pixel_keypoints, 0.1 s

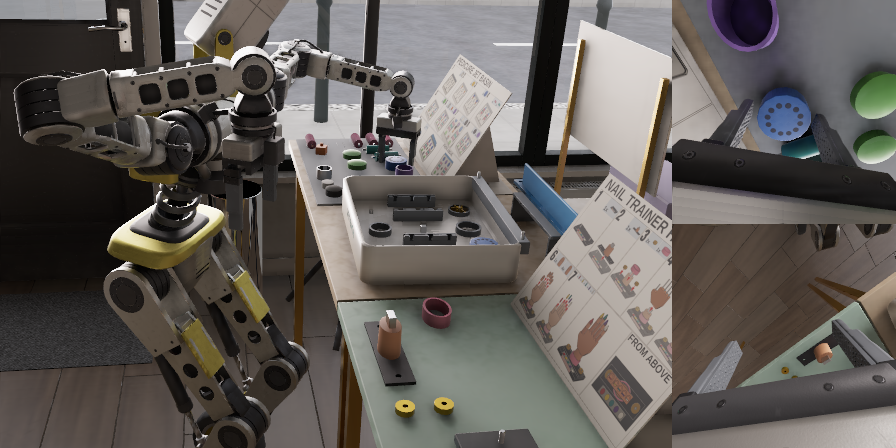R -126 -27 1189, -4 91 41, 34 -38 86, 110. L 163 -172 2104, -4 91 42, -93 -18 31, 72. Base. Camera 740, 4 -91 -42

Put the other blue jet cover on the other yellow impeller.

R417361500 L562341500543401500575409500 B500500500
